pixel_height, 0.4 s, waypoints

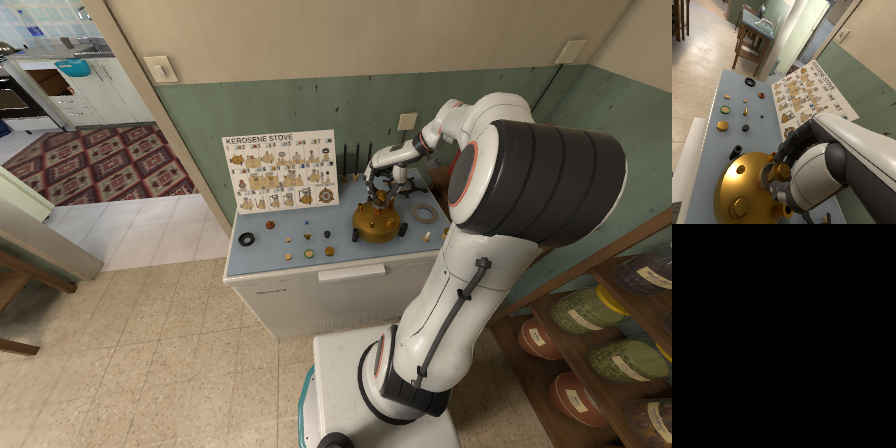R 156 515 567, 0 100 -2, -91 1 42, 29, tips 20 40 177, 34 90 178, 9 92 178, -14 57 90, -30 56 81. Base. Head -8 50. Camera 708, 0 77 64, 100 0 0

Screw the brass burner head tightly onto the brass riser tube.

R381192194502570499485t503516496i498489497m500492497r500501494l501502495 B500500500
